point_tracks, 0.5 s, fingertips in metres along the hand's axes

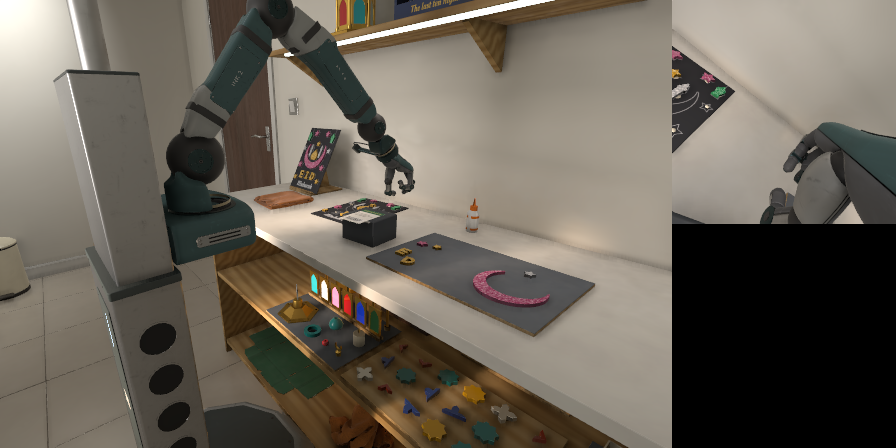R 190 -83 1071, 2 95 31, 87 -18 47, 13, tips 18 27 107, 18 67 108, 7 43 74. Base. Camera 379, -2 -95 -32
0: (399.5, 155.0, 1.034)
1: (393.9, 196.1, 1.063)
2: (402.5, 194.6, 1.079)
3 thumb: (0.018, 0.027, 0.107)
4 index: (0.018, 0.067, 0.108)
5 middle: (0.007, 0.043, 0.074)
base: (0.000, 0.000, 0.000)

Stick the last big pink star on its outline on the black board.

0: (422.5, 181.8, 0.940)
1: (415.2, 225.9, 0.970)
2: (425.9, 224.4, 0.980)
3 thumb: (0.017, 0.027, 0.107)
